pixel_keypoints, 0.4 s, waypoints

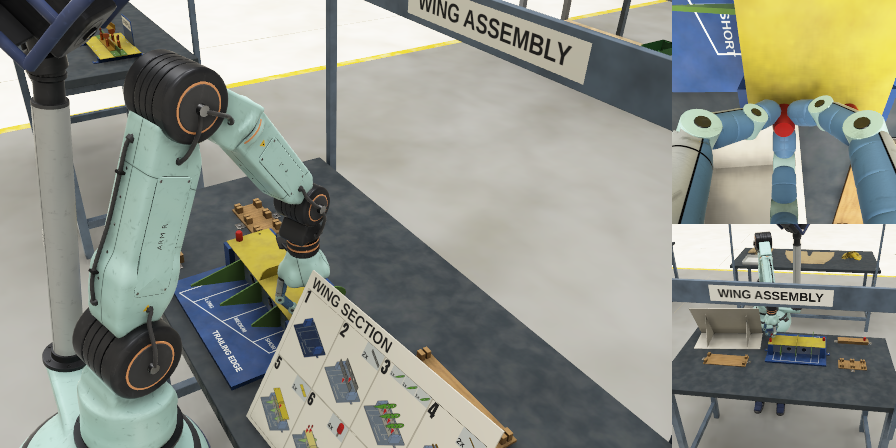R -60 172 1275, 0 85 53, 100 0 1, 8, tips 0 -11 145, 10 6 144, -12 7 145. Base. Camera 939, 1 -84 -54

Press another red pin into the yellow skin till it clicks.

R467555499462631499474631499t500499500i500501501m500501500 B500500500
